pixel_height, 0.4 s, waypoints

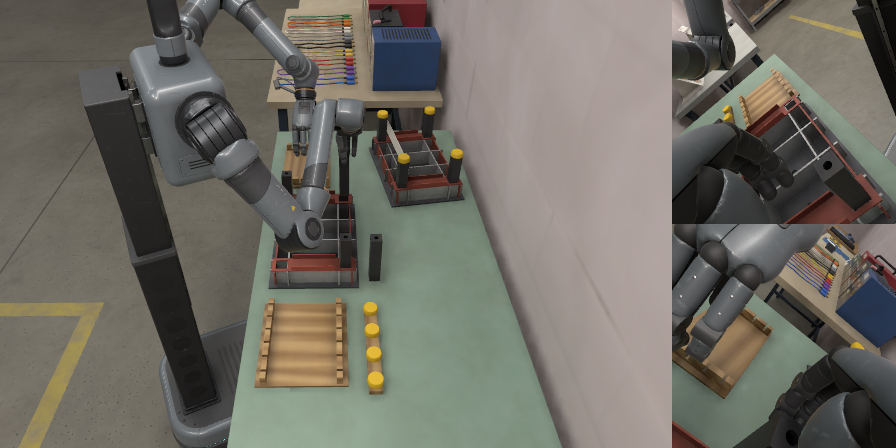R 19 825 1296, 0 100 0, 0 0 100, 23, tips 17 25 123, 25 65 125, 6 66 125, -13 57 121. L -111 825 1354, 0 100 0, 0 0 100, 54, tips 17 -11 124, 27 -82 125, 6 -82 125, -16 -82 121. Base. Camera 1044, 0 64 76, 100 1 0

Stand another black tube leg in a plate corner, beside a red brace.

R342158207502498501485t506539483i498474490m500487495r500500500 L300144219501499500500t500501499i500500500m500499500r500500500 B500500500
